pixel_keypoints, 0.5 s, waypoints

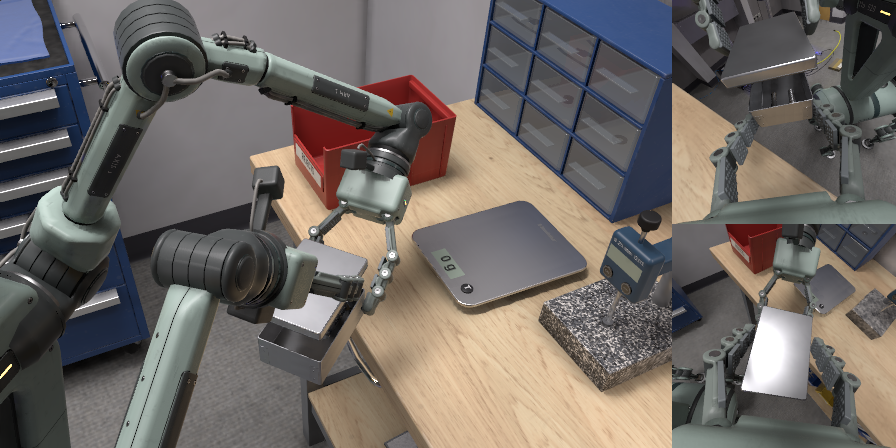R -25 54 747, 31 9 95, 90 28 -32, 83. L 0 83 843, -36 89 -26, -91 -28 32, 79. Camera 729, 0 -75 -67

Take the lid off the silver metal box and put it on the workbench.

R489611474518597470578662450 L526439540503571510569563555
